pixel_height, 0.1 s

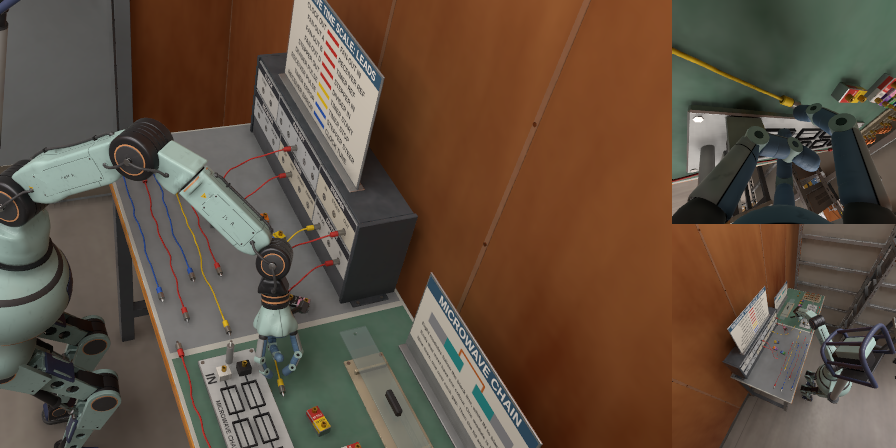R 88 1375 989, 13 88 -45, 29 -47 -83, 31, tips 0 28 103, 18 10 147, -18 11 147. Base. Camera 1418, 11 68 72, 99 -16 0

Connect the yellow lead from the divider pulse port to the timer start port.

R277368043514494504501t500500500i500500500m499500500 B500500500
